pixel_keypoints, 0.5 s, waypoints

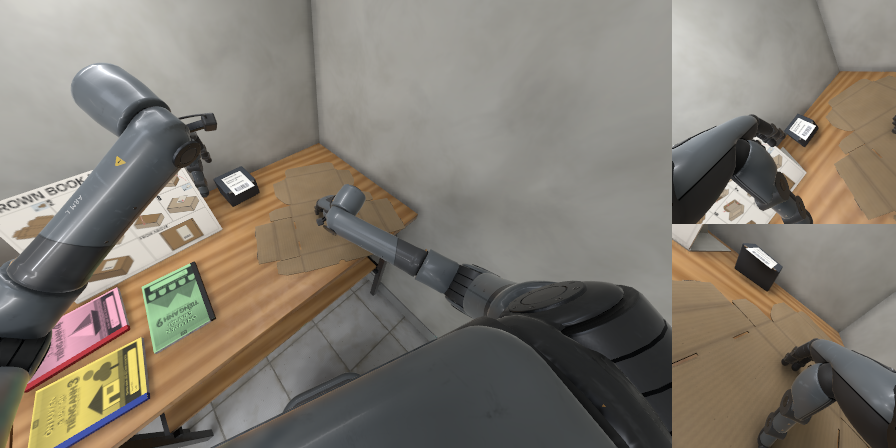R -32 -11 824, -1 61 79, -49 -69 53, 95, tips 16 -7 123, 29 102 125, 6 106 124, -18 102 121. L -295 -111 512, 0 63 78, 37 72 -58, 96, tips 17 13 122, 29 -106 123, 6 -107 125, -18 -107 121. Base. Head -22 51. Camera 652, 0 -63 -78

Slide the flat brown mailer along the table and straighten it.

R490489435502543437481505446t501495499i500500501m500495501r500500500 L337345501 B500500500
